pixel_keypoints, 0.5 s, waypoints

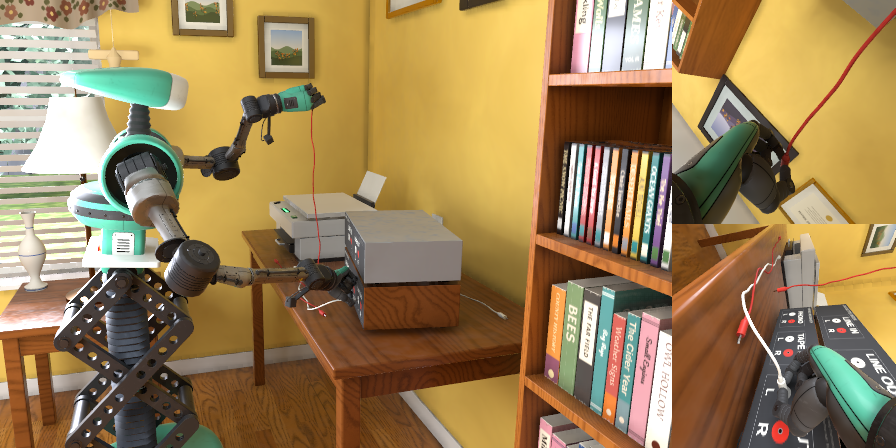R 53 214 1629, 70 62 35, -10 -40 91, 1, tips 18 35 106, 19 57 108, 6 45 64, -10 43 57, -22 42 52. L -56 -397 1810, 54 -43 73, -83 -12 54, 1, tips 17 -34 107, 18 -57 108, 6 -45 63, -10 -43 56, -22 -42 51. Base. Camera 1380, 0 -98 -22

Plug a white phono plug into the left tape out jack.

R493575500524614502523610497t502524484i505478484m500501499r499500499l500500499 L459325500480309499483309502t500494497i501506496m500500501r500500500l500500500 B500500500
